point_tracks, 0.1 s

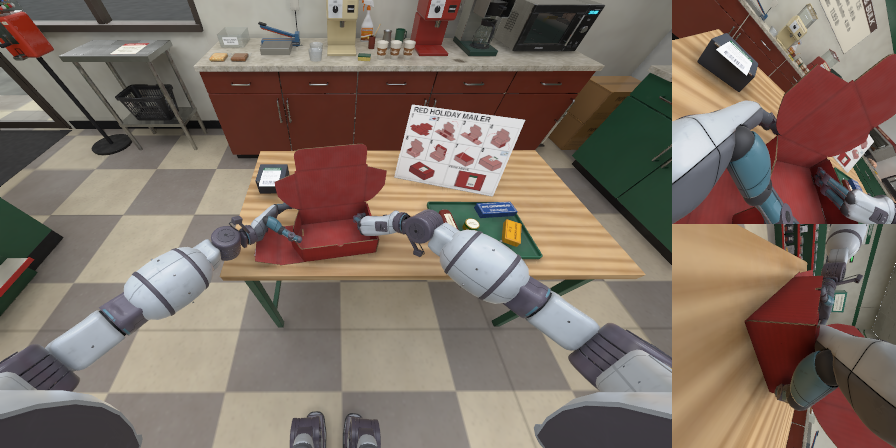R 117 -17 877, -9 -27 96, -99 13 -6, 5, tips 21 43 153, 30 69 153, 6 68 154. L -123 -17 827, 98 8 18, 8 67 -73, 119, tips 10 30 141, 30 -112 154, 5 -148 142. Base. Head 0 52. Camera 717, 0 -62 -79
0: (374.4, 227.6, 0.761)
1: (369.5, 218.0, 0.877)
2: (363.0, 218.9, 0.876)
3: (0.021, 0.043, 0.153)
4: (0.030, 0.069, 0.153)
5: (0.006, 0.068, 0.154)
10: (265.1, 215.3, 0.805)
11: (299.7, 232.0, 0.776)
12: (300.7, 206.0, 0.878)
13: (0.010, 0.030, 0.141)
14: (0.030, -0.112, 0.154)
15: (0.005, -0.148, 0.142)
base: (0.000, 0.000, 0.000)
head: (0.001, 0.908)

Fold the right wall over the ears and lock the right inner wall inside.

0: (374.6, 229.2, 0.770)
1: (368.4, 219.5, 0.886)
2: (363.3, 220.2, 0.884)
3: (0.022, 0.055, 0.150)
4: (0.030, 0.066, 0.152)
5: (0.006, 0.064, 0.152)
10: (265.6, 216.0, 0.807)
11: (300.2, 232.7, 0.779)
12: (301.0, 206.4, 0.880)
13: (0.005, 0.029, 0.141)
15: (0.005, -0.147, 0.143)
